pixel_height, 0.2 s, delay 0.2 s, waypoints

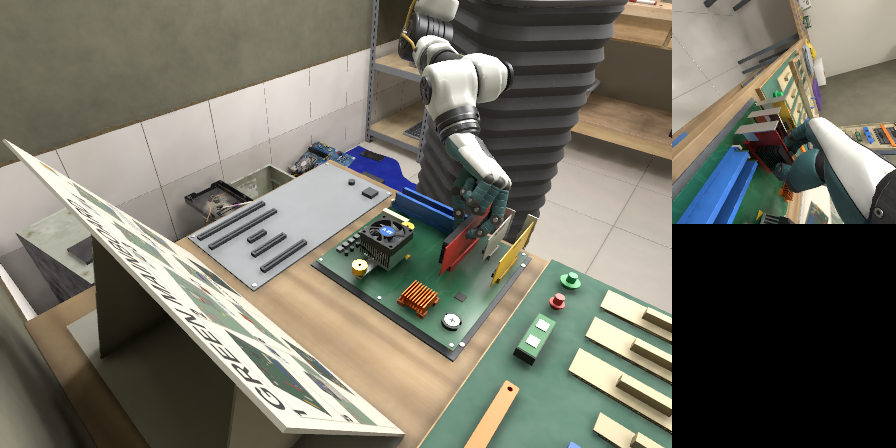R 204 388 478, -30 85 -43, 75 -7 -66, 6, tips 13 38 123, 23 59 125, 6 60 125, -10 43 56, -22 42 51. Base. Camera 441, 1 62 78, 100 -1 0

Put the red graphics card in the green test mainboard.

R461232041505500500494t511549462i495471484m498471481r500499500l500500500 B500500500
